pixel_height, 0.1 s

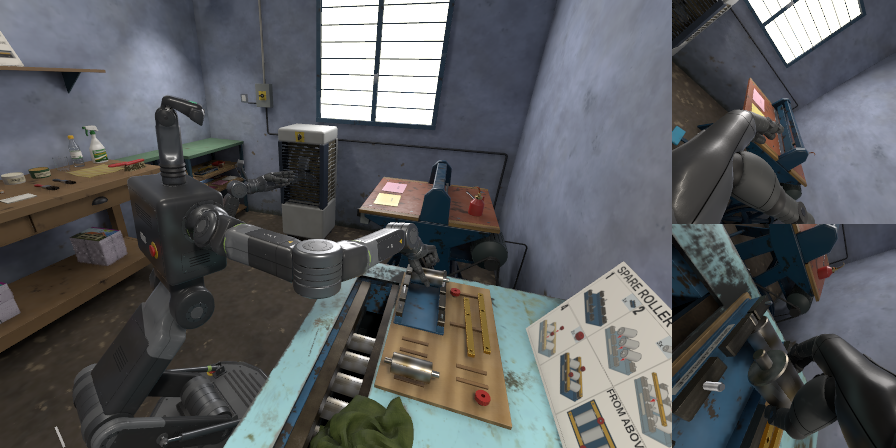R 294 545 809, 47 86 -17, 33 0 94, 38, tips 16 21 124, 23 72 125, 6 75 125, -10 43 56, -22 42 51. L -197 393 1328, 99 -10 -7, -8 -4 -100, 96, tips 15 12 123, 21 -106 124, 4 -106 125, -13 -107 122, -28 -104 102. Base. Camera 651, 1 42 91, 100 -3 0

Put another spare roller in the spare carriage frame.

R425279093501500499485t501543482i498478494m500476491r500500500l501500500 L287176259500500500500 B500500500
